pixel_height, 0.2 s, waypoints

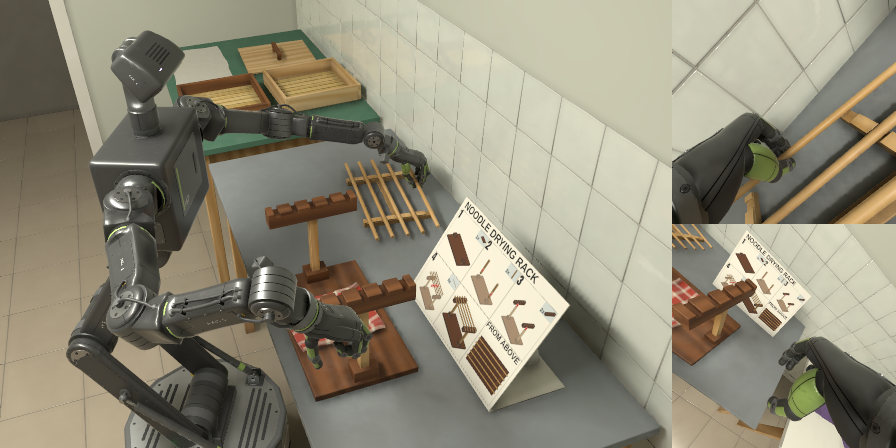R -28 834 772, -1 100 -1, 90 1 43, 50, tips 15 14 124, 23 79 125, 6 79 125, -10 40 66, -21 39 59. L 221 1118 1756, 18 98 3, -98 18 -2, 2, tips 16 -36 125, 21 -54 126, 4 -53 125, -13 -49 122, -27 -50 110. Base. Camera 1166, -2 59 81, 100 3 0

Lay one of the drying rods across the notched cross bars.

R335354331500500500501t500500500i500500500m500500500r500500499l500500500 L417182051500500500498t500490497i499507497m500500500r500502499l499500500 B500500500
